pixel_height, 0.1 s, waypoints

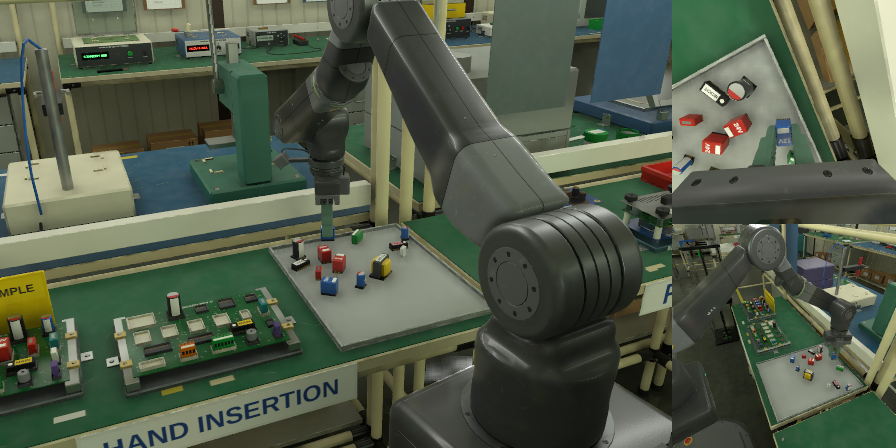R -23 543 1166, 0 100 0, -5 0 100, 19. Camera 588, 0 42 91, 100 1 0

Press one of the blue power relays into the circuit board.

R306221082500464500481
